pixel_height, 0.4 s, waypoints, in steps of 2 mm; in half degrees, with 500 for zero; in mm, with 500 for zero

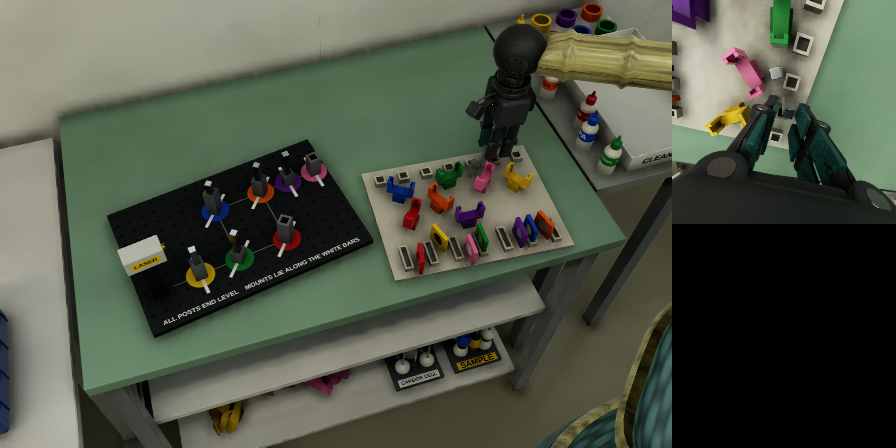R 299 984 893, 0 100 0, -19 0 98, 24. Camera 1849, -1 81 58, 100 1 0

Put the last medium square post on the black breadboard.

R495143433500500500484
